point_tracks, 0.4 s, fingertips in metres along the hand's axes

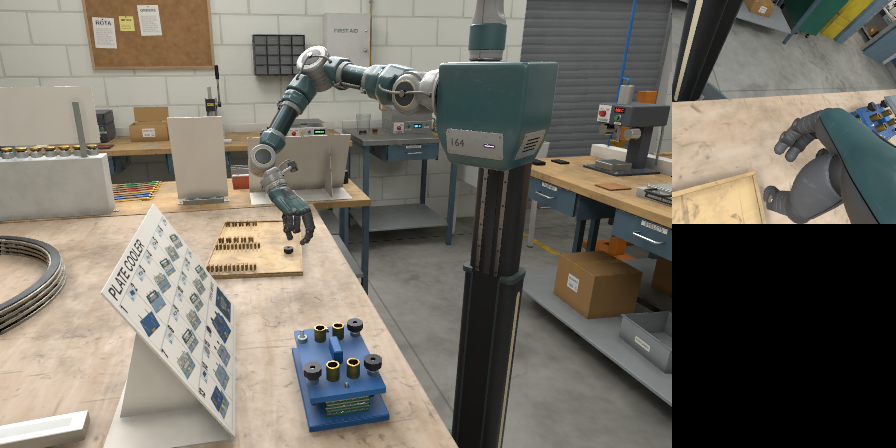R -103 36 1269, -1 95 30, 81 18 -56, 36, tips 15 22 124, 24 72 125, 6 72 125, -10 40 66, -21 39 60. Base. Camera 545, 0 -95 -32
0: (295.5, 192.5, 1.233)
1: (288.4, 234.4, 1.284)
2: (304.3, 238.5, 1.253)
3 thumb: (0.015, 0.022, 0.124)
4 index: (0.024, 0.072, 0.125)
5 middle: (0.006, 0.072, 0.125)
6 ring: (-0.010, 0.040, 0.066)
7 little: (-0.021, 0.039, 0.060)
base: (0.000, 0.000, 0.000)

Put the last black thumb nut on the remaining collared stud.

0: (288.4, 193.0, 1.328)
1: (280.7, 232.7, 1.374)
2: (298.3, 234.9, 1.356)
3 thumb: (0.016, 0.022, 0.124)
